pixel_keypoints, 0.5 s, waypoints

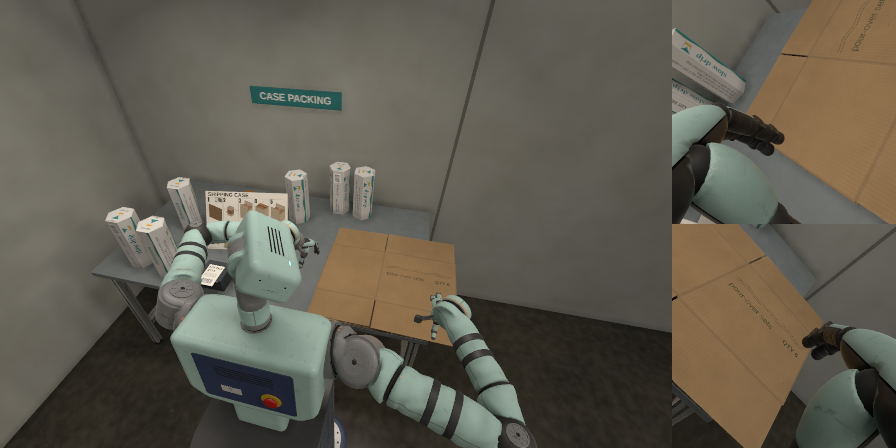R 304 300 990, 0 77 64, 23 -62 75, 81, tips 13 -31 89, 18 110 90, 3 110 91. L -104 134 1218, -1 81 59, -58 47 -67, 81, tips 13 10 103, 18 -89 104, 4 -90 105. Base. Camera 1157, 0 -77 -64

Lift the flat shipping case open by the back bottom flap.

R603605500595662500595621500t500500500i500500500m500500500 L471514500464561500480540500t500500500 B439386498
